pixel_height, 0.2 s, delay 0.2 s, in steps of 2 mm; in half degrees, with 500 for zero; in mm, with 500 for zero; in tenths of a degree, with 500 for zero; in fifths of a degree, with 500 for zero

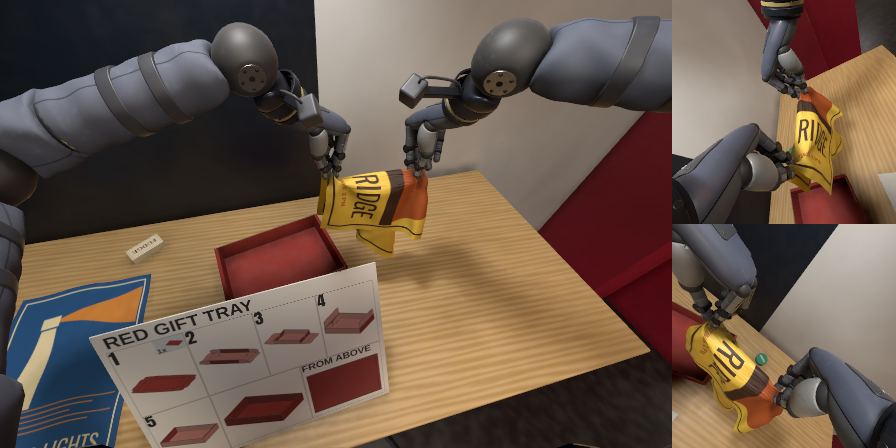R 147 304 404, 2 100 -8, -29 9 95, 0, tips 15 38 125, 22 53 126, 3 51 127, -13 47 122, -28 49 109. L -13 304 396, 0 100 0, -79 0 -61, 0, tips 16 -41 125, 24 -54 127, 4 -51 125, -13 -47 122, -28 -49 109. Base. Head 0 49. Camera 1440, 0 75 66, 100 0 0

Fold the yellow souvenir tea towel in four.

R415166569500500500500t503532484i498481492m501489494r500501500l500501500 L327169569500500500500t503468484i495521491m501508496r500500500l500500500 B500500405 E500501
